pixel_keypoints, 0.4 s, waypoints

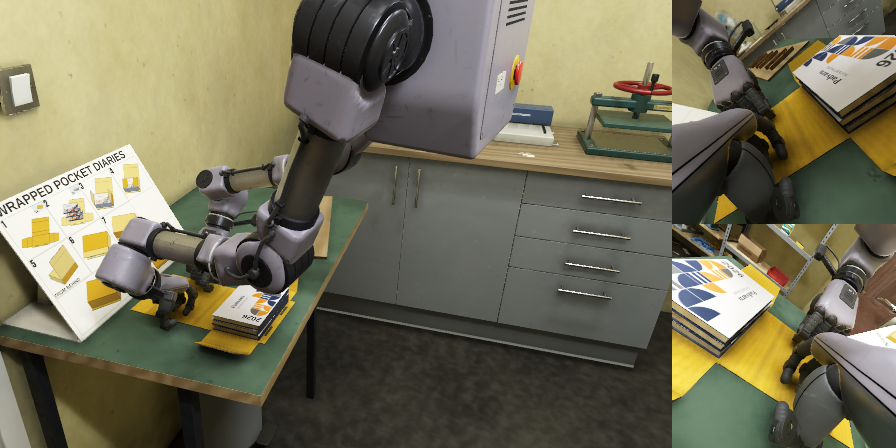R -288 148 1209, -6 93 38, -35 33 -88, 11, tips 16 28 108, 22 64 109, 5 44 75, -11 40 66, -27 38 60. L -331 203 1093, -1 87 50, -29 47 -83, 11, tips 16 -28 108, 22 -65 109, 5 -44 75, -11 -40 66, -27 -38 60. Base. Camera 1518, 3 -90 -44

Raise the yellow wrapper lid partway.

R374524490378591491370600486t500500501i500500501m500500500r500500500l500500500 L339567504345639512350630503t500500500i500500500m500500500r500500500l500500499 B500500500
